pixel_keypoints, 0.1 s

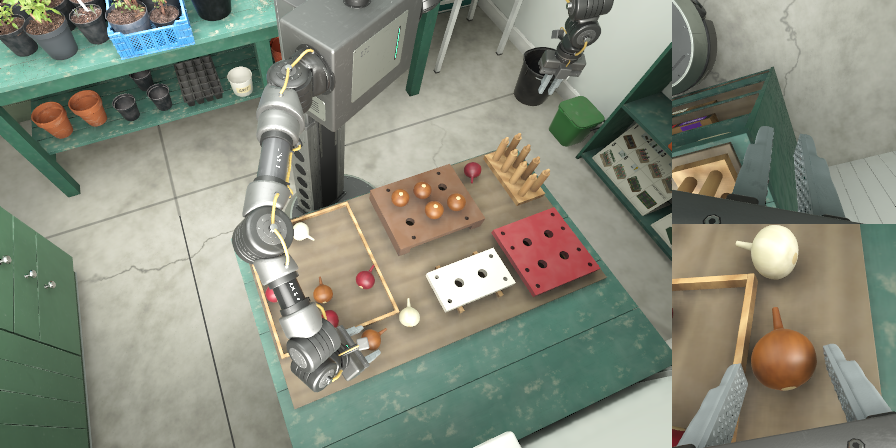R 76 293 999, 58 -1 81, 56 73 -39, 62. L 655 -419 1252, 0 48 88, 99 12 -7, 19. Base. Camera 1068, 0 -48 -88

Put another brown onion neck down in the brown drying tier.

R505691513523652512542693512 L727249500 B500500500
